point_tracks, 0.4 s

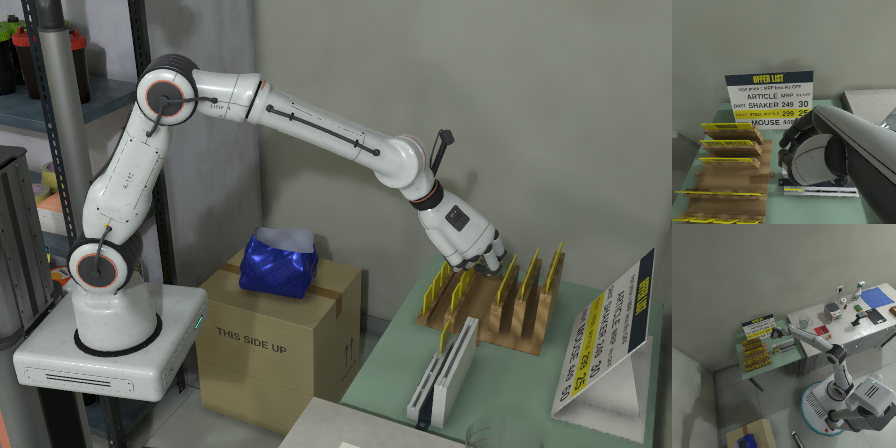R 269 55 1435, 16 43 89, 75 54 -39, 4, tips 27 82 165, 30 113 178, 6 102 178, -14 54 83, -28 47 84. Base. Camera 1849, 1 -88 -48
0: (468.6, 224.7, 1.329)
1: (463.2, 246.8, 1.440)
2: (472.9, 253.2, 1.431)
3: (0.027, 0.082, 0.165)
4: (0.030, 0.113, 0.178)
5: (0.006, 0.102, 0.178)
6: (-0.014, 0.054, 0.083)
7: (-0.028, 0.047, 0.084)
base: (0.000, 0.000, 0.000)

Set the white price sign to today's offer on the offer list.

0: (481.9, 210.9, 1.392)
1: (477.7, 234.3, 1.502)
2: (488.6, 237.6, 1.494)
6: (-0.014, 0.053, 0.084)
7: (-0.027, 0.050, 0.081)
